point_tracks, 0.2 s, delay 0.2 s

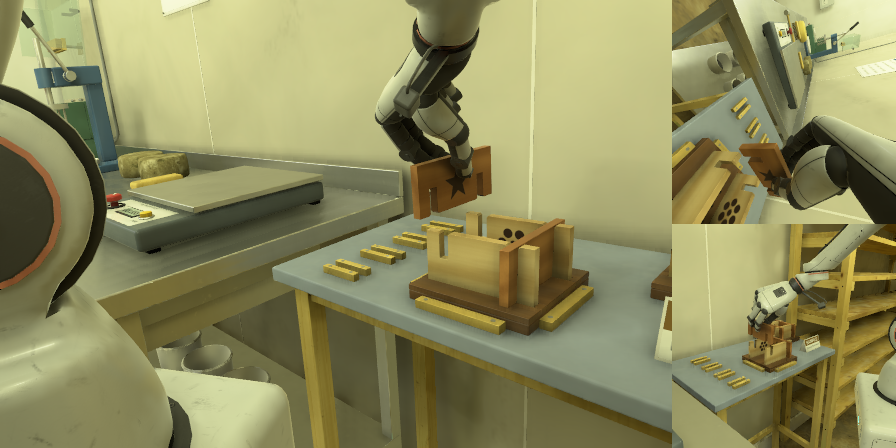R 156 -79 666, 57 59 57, -60 -17 78, 8, tips 22 51 177, 34 81 178, 9 81 178, -14 61 80, -31 59 72. Base. Camera 294, -9 -96 -28
0: (407.8, 98.7, 0.598)
1: (459.6, 164.9, 0.655)
2: (443.2, 163.3, 0.677)
3: (0.022, 0.051, 0.177)
4: (0.034, 0.081, 0.178)
5: (0.009, 0.081, 0.178)
6: (-0.014, 0.061, 0.080)
7: (-0.031, 0.059, 0.072)
base: (0.000, 0.000, 0.000)

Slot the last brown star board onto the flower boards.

0: (425.5, 107.6, 0.590)
1: (468.8, 173.2, 0.657)
2: (455.8, 172.2, 0.671)
3: (0.022, 0.058, 0.175)
4: (0.033, 0.076, 0.176)
5: (0.009, 0.078, 0.176)
6: (-0.014, 0.061, 0.079)
7: (-0.030, 0.059, 0.072)
